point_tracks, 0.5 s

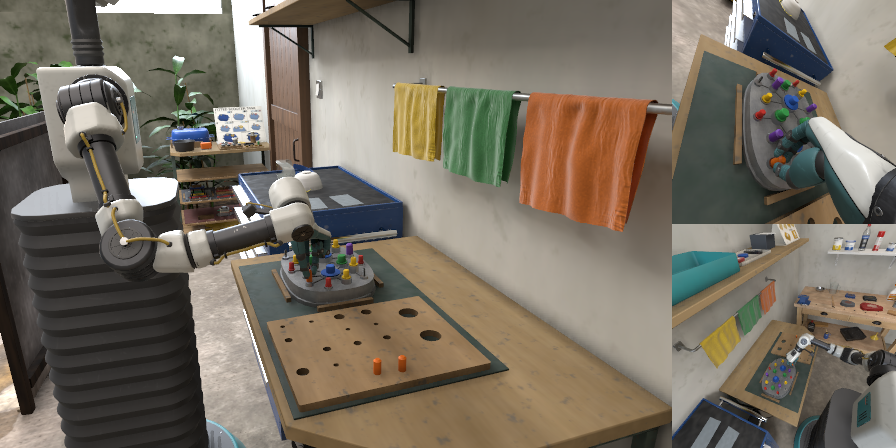R -64 108 1145, 7 96 27, 28 -28 92, 5, tips 15 37 124, 24 57 125, 6 57 125, -10 42 56, -22 42 51. Base. Camera 535, -2 -95 -31
0: (302.4, 219.7, 1.113)
1: (305.3, 271.8, 1.134)
2: (308.9, 267.8, 1.157)
3: (0.015, 0.037, 0.124)
4: (0.024, 0.057, 0.125)
5: (0.006, 0.057, 0.125)
6: (-0.010, 0.042, 0.056)
7: (-0.022, 0.042, 0.051)
base: (0.000, 0.000, 0.000)

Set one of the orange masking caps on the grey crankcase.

0: (302.7, 219.9, 1.113)
1: (304.2, 273.6, 1.126)
2: (310.6, 266.4, 1.167)
3: (0.015, 0.027, 0.124)
4: (0.024, 0.067, 0.125)
5: (0.006, 0.067, 0.125)
6: (-0.010, 0.041, 0.060)
7: (-0.021, 0.039, 0.055)
